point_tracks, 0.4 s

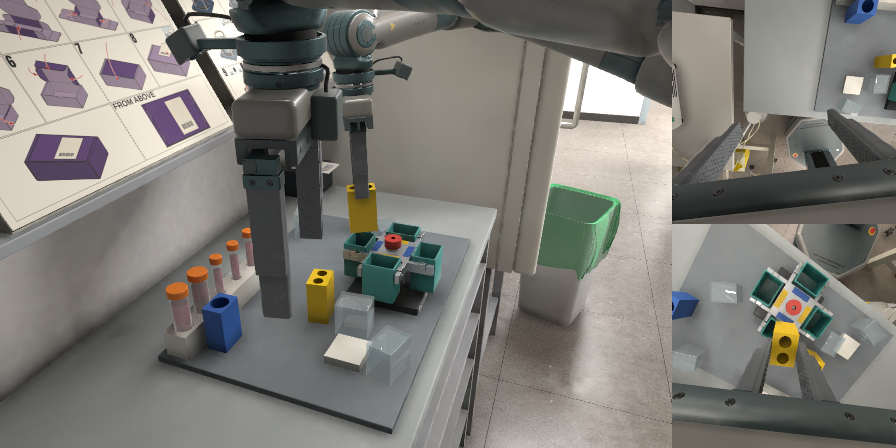R 44 -66 943, 8 92 39, 3 39 -92, 36. L -37 34 498, 3 89 45, 16 -45 88, 128. Base. Camera 1484, -2 -89 -45
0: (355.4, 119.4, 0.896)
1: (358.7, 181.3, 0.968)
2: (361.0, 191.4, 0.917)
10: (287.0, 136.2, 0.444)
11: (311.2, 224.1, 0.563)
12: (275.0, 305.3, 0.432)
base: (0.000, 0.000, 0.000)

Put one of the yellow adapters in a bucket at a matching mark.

0: (370.5, 125.8, 0.859)
1: (377.1, 192.0, 0.922)
2: (370.9, 200.8, 0.877)
10: (287.0, 136.3, 0.443)
11: (311.1, 224.0, 0.563)
12: (274.9, 305.4, 0.432)
